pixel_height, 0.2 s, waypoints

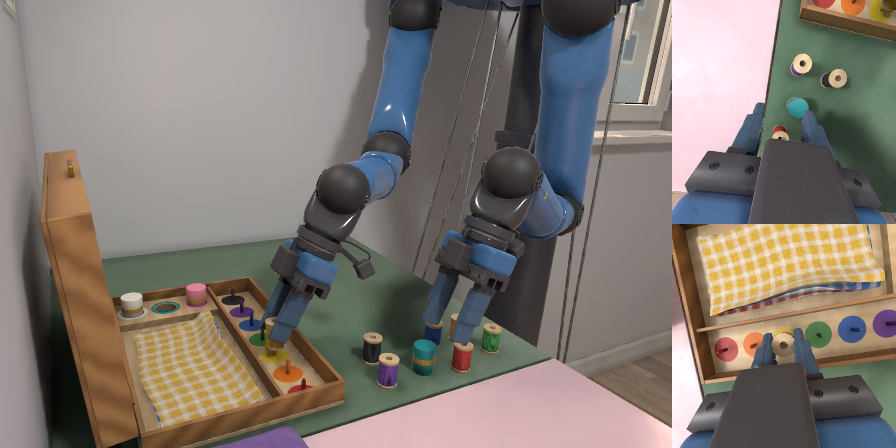R -70 359 663, -40 89 -22, -47 0 88, 26. L 170 327 636, -33 93 -18, -47 0 88, 50. Base. Camera 410, 1 29 96, 100 -5 0

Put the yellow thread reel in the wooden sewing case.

R274329047500500500494 L446323084
